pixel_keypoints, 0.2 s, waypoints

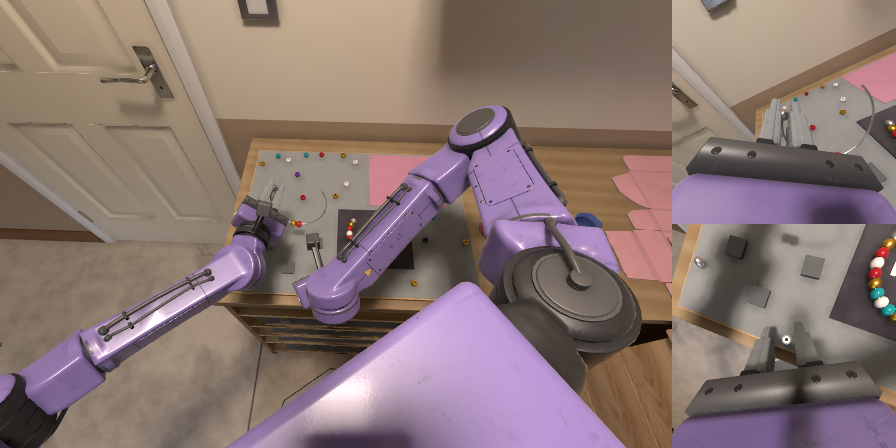R -53 127 693, -24 8 97, 88 -40 25, 30. L -134 -79 677, 17 -75 63, 81 48 34, 13. Base. Head -32 58. Camera 1506, 0 -53 -85

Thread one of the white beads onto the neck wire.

R486594513 L420508500443449496435441503
